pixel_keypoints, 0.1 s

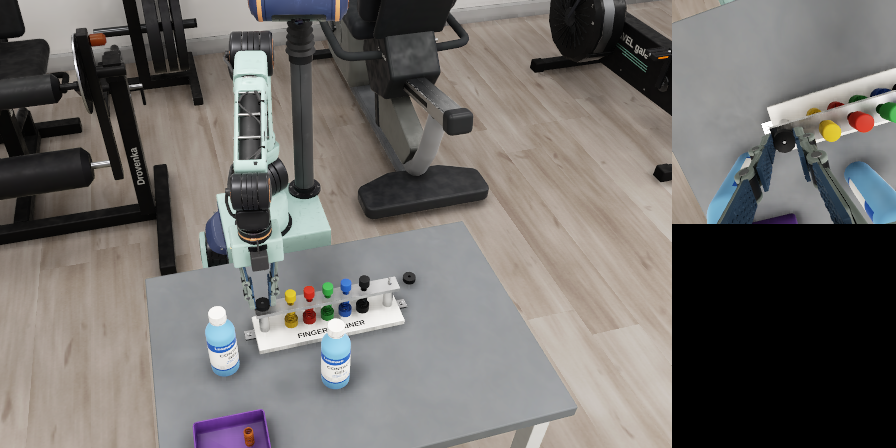R -152 149 1363, -1 74 68, 97 -15 17, 28. Base. Camera 2034, 1 -74 -67

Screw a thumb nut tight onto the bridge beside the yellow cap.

R420546500417606505433611494 B500500500
